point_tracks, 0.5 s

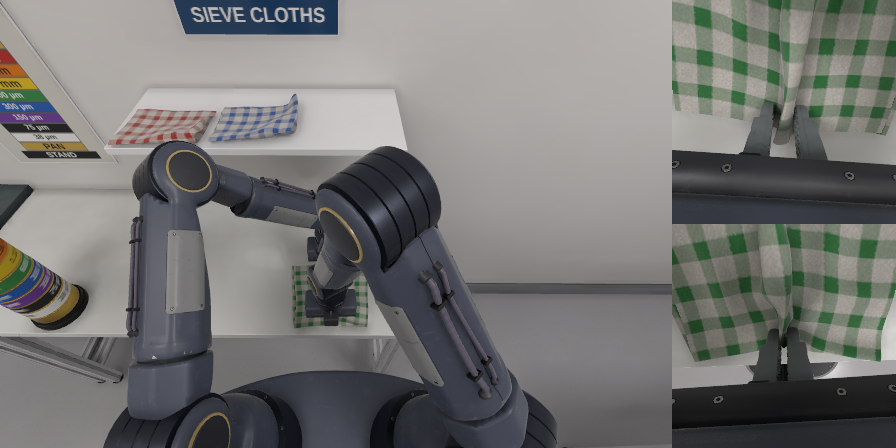R -12 236 746, 0 61 79, 100 -2 2, 6. L -15 121 832, 0 61 79, -100 3 -2, 19. Base. Head 0 52. Camera 748, 0 -61 -79
0: (329.7, 298.0, 0.651)
1: (325.0, 318.1, 0.746)
2: (335.4, 317.8, 0.746)
10: (328.7, 242.2, 0.737)
11: (322.4, 266.8, 0.832)
12: (336.6, 266.4, 0.832)
base: (0.000, 0.000, 0.000)
head: (0.001, 0.909)

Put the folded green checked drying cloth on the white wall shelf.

0: (329.7, 298.1, 0.651)
1: (324.7, 318.3, 0.746)
2: (335.7, 318.0, 0.747)
10: (329.5, 243.3, 0.741)
11: (325.0, 267.7, 0.836)
12: (335.4, 267.3, 0.836)
